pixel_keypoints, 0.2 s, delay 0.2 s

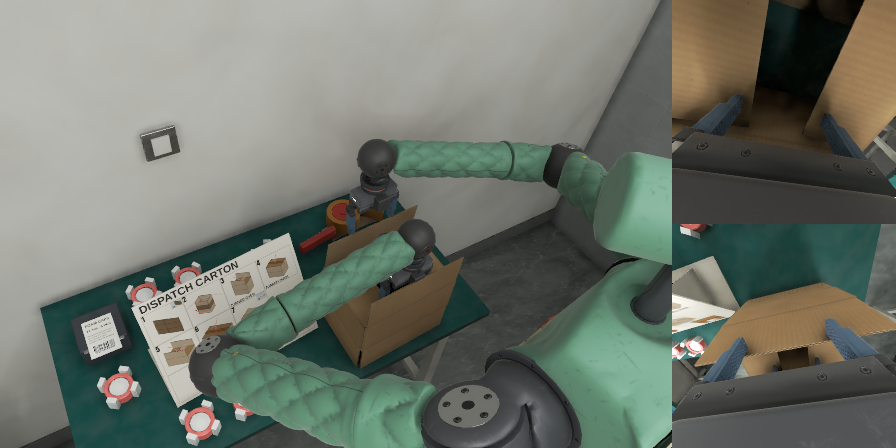R 89 -6 1423, -2 69 72, 85 -37 38, 110. L 169 167 1408, -5 65 76, 84 -38 38, 110. Base. Camera 1375, 5 -65 -75

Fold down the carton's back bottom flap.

R538455509520529495561500495 L571556501584582501544615501 B500500500
